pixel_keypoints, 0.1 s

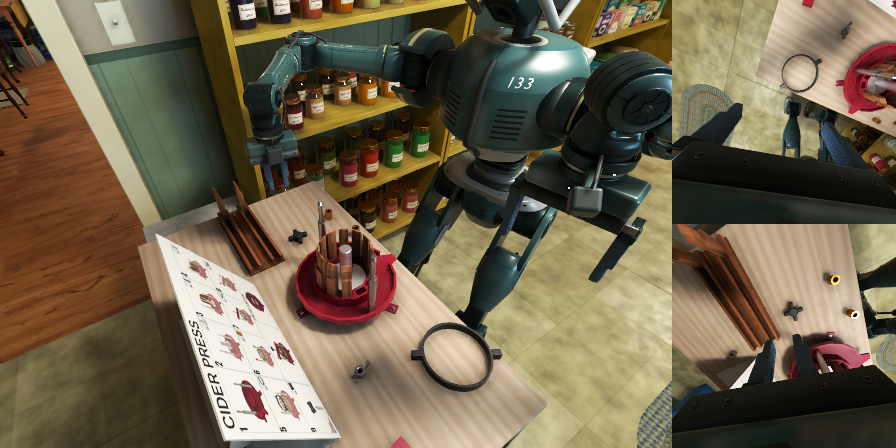R -142 -102 848, 4 75 66, 94 -25 22, 25. L 289 31 468, 4 75 66, -67 -47 57, 110. Base. Camera 1438, -4 -75 -66

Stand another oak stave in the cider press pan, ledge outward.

R416370554417437548435430550 L750420500 B500500500
